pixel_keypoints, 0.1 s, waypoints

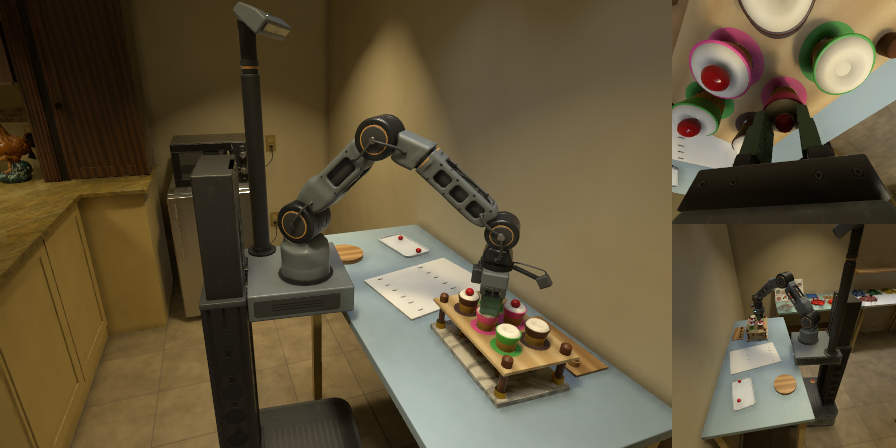R 358 190 905, -1 93 36, -37 33 -87, 30. Base. Camera 1522, 1 -93 -37

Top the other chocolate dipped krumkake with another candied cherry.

R659544499651605499651621499 B500500500
